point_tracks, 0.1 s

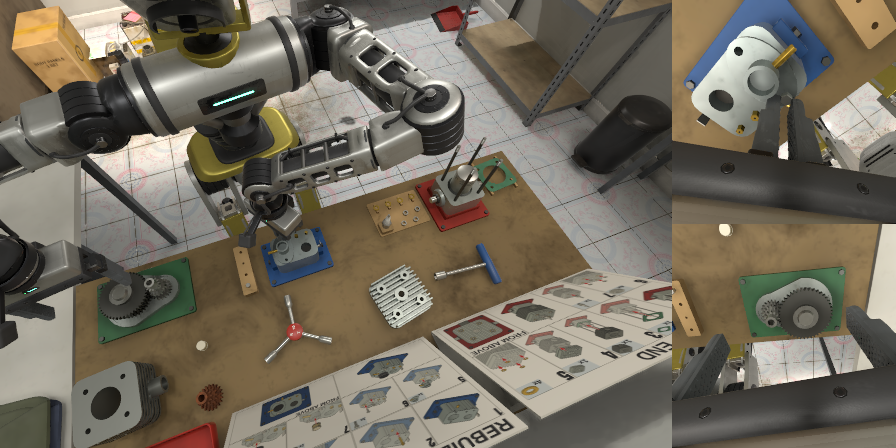R -406 115 517, 1 45 89, -88 42 -21, 110. L -124 21 722, 1 45 89, -80 -54 28, 9. Base. Camera 736, -1 -45 -89
0: (19.2, 270.2, 0.410)
1: (125.9, 275.9, 0.530)
2: (41.9, 313.1, 0.503)
10: (270.4, 205.8, 0.615)
11: (275.7, 229.0, 0.726)
12: (285.3, 236.0, 0.718)
base: (0.000, 0.000, 0.000)

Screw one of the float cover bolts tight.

0: (19.3, 270.3, 0.410)
1: (125.9, 275.9, 0.530)
2: (42.0, 313.1, 0.503)
10: (270.4, 206.1, 0.615)
11: (273.5, 227.2, 0.728)
12: (287.5, 238.3, 0.715)
